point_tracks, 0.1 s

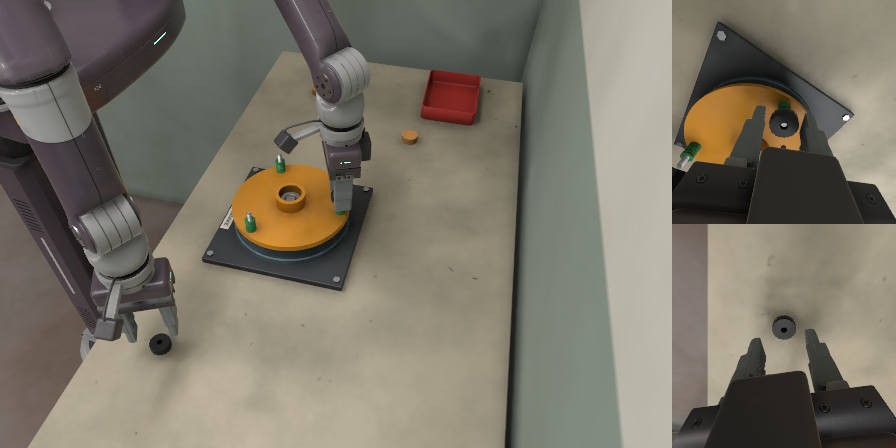R -265 149 791, 0 69 73, 98 -14 13, 47. L 7 -52 923, 0 69 72, 14 72 -68, 41. Base. Camera 737, 0 -69 -73
0: (129.0, 274.8, 0.703)
1: (127.5, 329.8, 0.786)
2: (175.2, 322.3, 0.795)
10: (339.7, 135.1, 0.836)
11: (342.1, 205.0, 0.902)
12: (336.7, 180.3, 0.944)
base: (0.000, 0.000, 0.000)

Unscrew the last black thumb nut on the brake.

0: (129.0, 274.7, 0.704)
1: (127.4, 329.9, 0.786)
2: (175.1, 322.4, 0.795)
10: (339.3, 135.0, 0.836)
11: (332.3, 204.1, 0.904)
12: (345.0, 180.8, 0.943)
